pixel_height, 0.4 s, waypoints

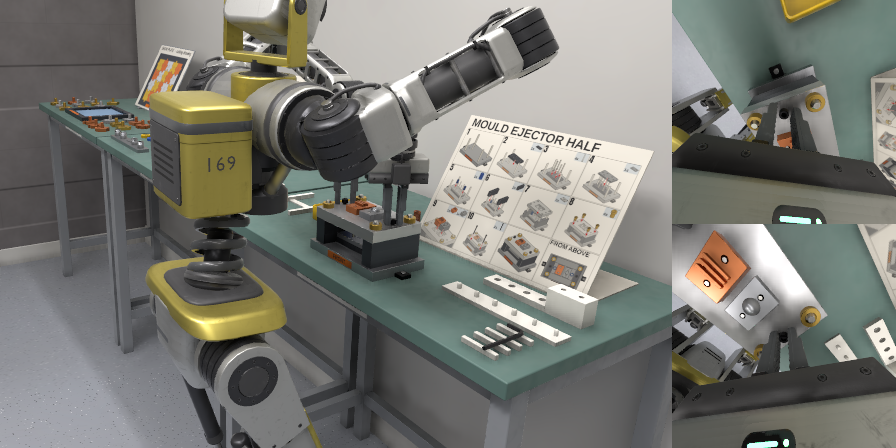R 124 380 1188, 0 100 0, 99 0 13, 12. L 35 381 1313, 0 100 0, 100 0 3, 20. Base. Camera 488, 1 32 95, 100 -4 0

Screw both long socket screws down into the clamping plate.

R392217107500582500495 L344197107500582500487 B500500500
